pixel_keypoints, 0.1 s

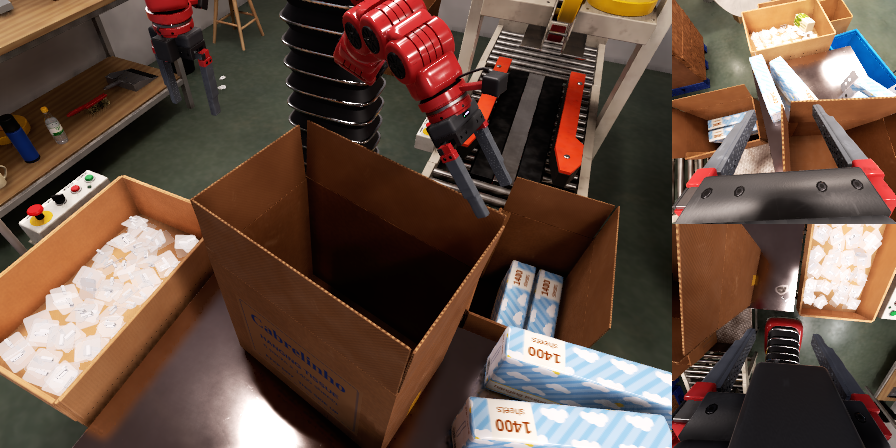R -264 -229 796, 0 66 75, -90 -32 28, 80. L 235 -47 641, 52 82 25, -60 56 -57, 80. Camera 1731, 0 -67 -75

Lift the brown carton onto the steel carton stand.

R342222500381326500338307500 L617346504637477504664428503
